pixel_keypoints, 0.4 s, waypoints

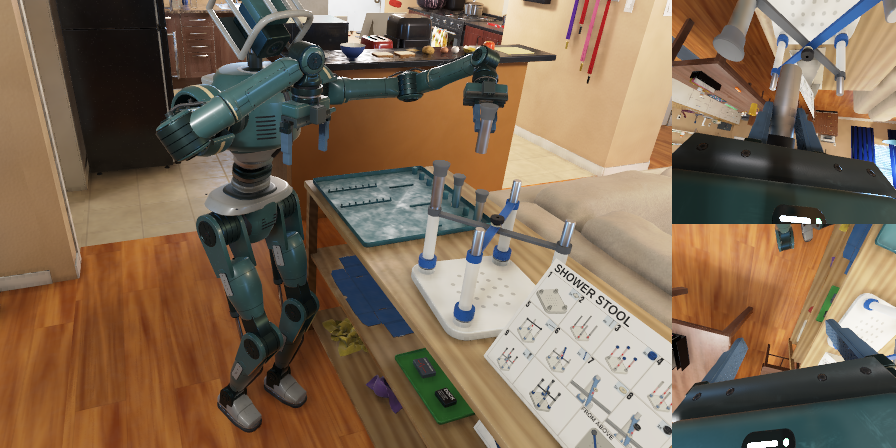R -69 -164 1198, -4 88 48, 63 -35 69, 110. L 400 -259 1408, -8 96 -27, 100 7 -4, 31. Base. Camera 909, 4 -88 -48

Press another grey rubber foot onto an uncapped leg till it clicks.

R470313502449402501487380501 L647294502650354502642354501 B525486464
